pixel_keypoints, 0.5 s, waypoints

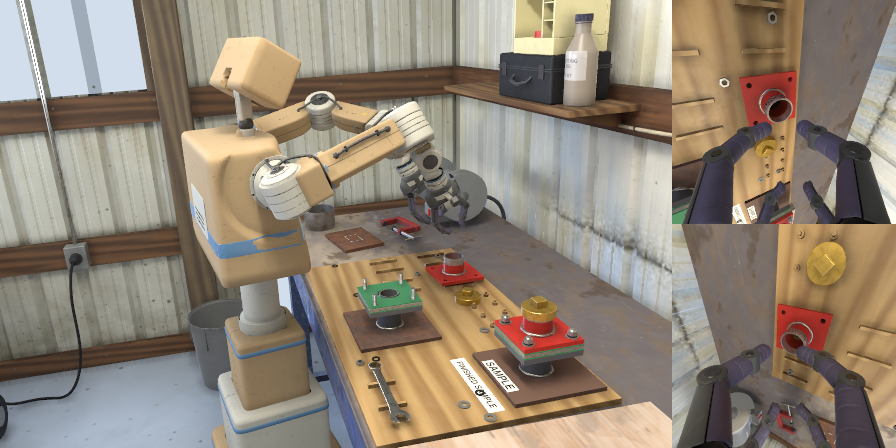R 325 4 1611, 41 74 53, -85 52 -6, 27, tips 0 -22 146, 0 21 147. L 286 -23 1725, 49 85 20, 85 -51 7, 26, tips 0 22 146, 0 -21 146. Base. Camera 740, -7 -95 -32

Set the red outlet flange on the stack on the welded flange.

R606450524628487525612504526t500500500i500501500 L589435503617477500602492501t500500500i500500500 B500500500
